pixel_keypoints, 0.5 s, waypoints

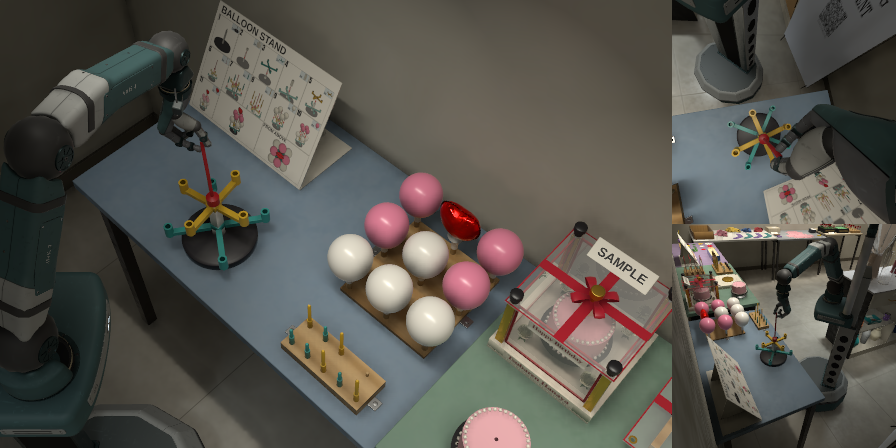R -277 -161 1656, 59 54 60, -80 26 54, 2, tips 13 34 124, 16 57 125, 6 44 70. Base. Camera 1597, 1 -58 -82

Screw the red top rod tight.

R354293523366380501366378502t507515495i502488496m500500494 B500500501
